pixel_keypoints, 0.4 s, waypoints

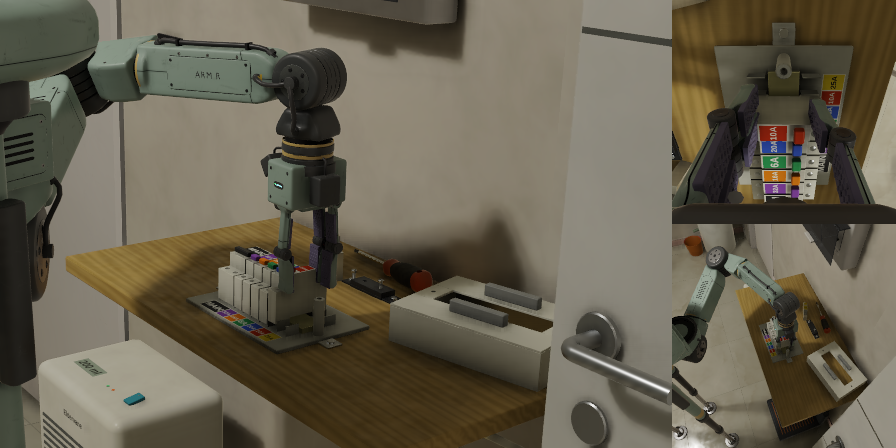R -39 62 1400, -3 96 29, -79 15 -59, 43. Base. Camera 543, 3 -96 -29

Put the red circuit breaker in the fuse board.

R470448503485579500452591505 B500500500
